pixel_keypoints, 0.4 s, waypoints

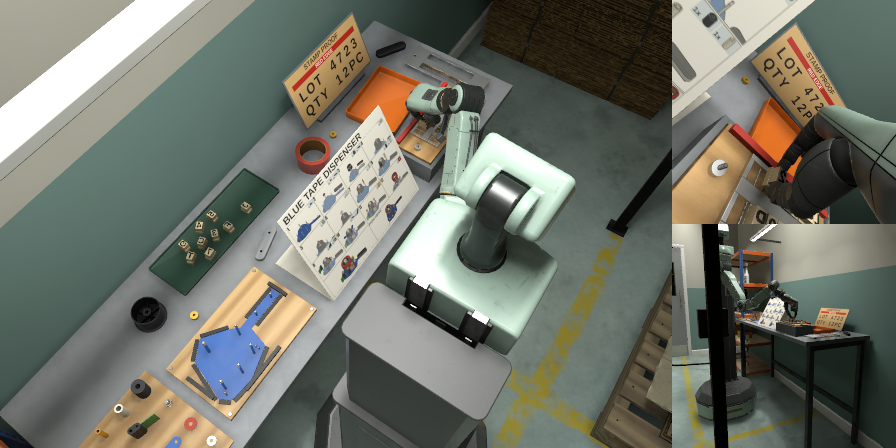R 249 -295 1689, 19 24 95, -78 -55 29, 7, tips 20 38 148, 21 74 150, 9 54 75, -13 52 67. Base. Camera 2296, -2 -50 -87

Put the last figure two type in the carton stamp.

R584317502589346503584341501t502512496i502488497m500500500r500500500
